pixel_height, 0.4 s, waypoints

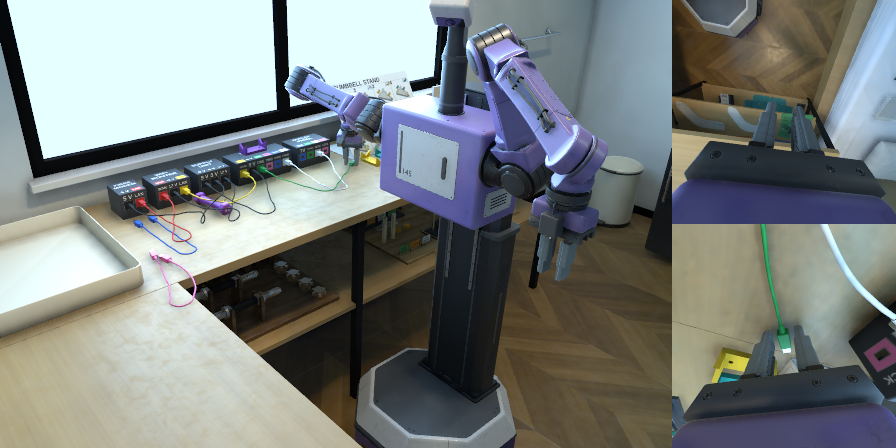R 61 782 2093, 5 98 20, -97 0 24, 30. L 379 524 879, 0 100 0, 63 0 -77, 24. Base. Camera 801, 0 45 89, 100 0 0

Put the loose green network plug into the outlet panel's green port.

R351160019500500500470 L553267276 B500500500
